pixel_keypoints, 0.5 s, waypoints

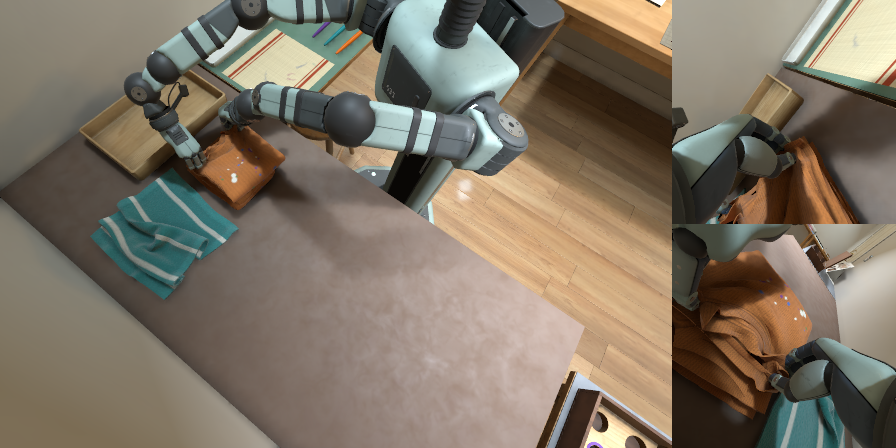R -369 -171 868, -11 36 93, 69 70 -19, 0, tips 16 36 102, 18 51 105, 3 48 105, -11 44 102. L -272 -272 916, -10 35 93, 77 62 -15, 0, tips 11 -36 103, 17 -49 106, 3 -45 105, -11 -41 102. Base. Camera 1616, 7 -37 -93

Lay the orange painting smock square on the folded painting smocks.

R345357494356395496362405495t499515493i499486494m500494498r500501500 L393307498405356499400350499t504482491i499515494m501505498r500499500 B500500500
